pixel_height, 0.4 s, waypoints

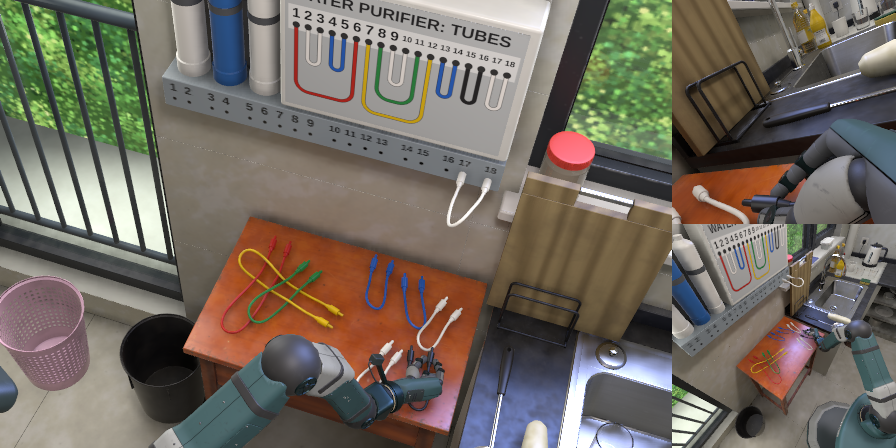R 272 1625 942, 25 41 87, 96 3 -29, 2, tips 16 34 125, 16 59 126, 7 44 65. Base. Camera 1649, 3 78 63, 100 -4 0

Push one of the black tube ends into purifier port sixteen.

R429359033500500500498t500507498i502491498m500500498 B500500500
